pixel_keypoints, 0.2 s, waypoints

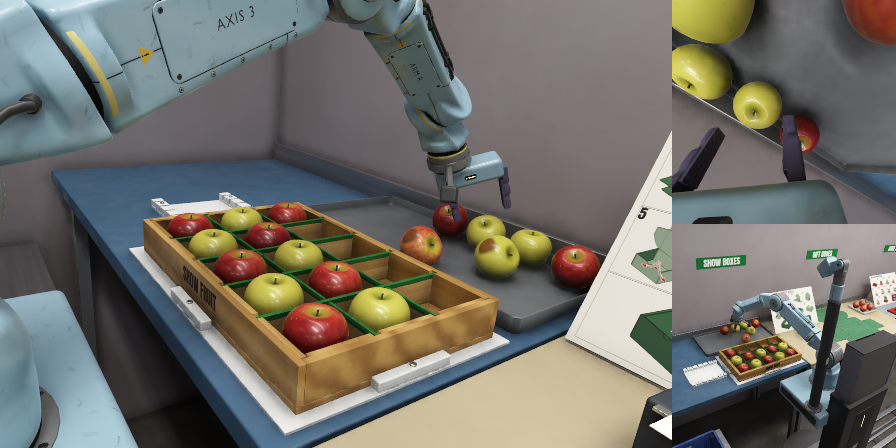R 208 -20 859, 28 84 47, -96 25 14, 72. Base. Camera 299, 8 -95 -30

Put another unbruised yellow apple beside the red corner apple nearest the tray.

R610400510 B500500500
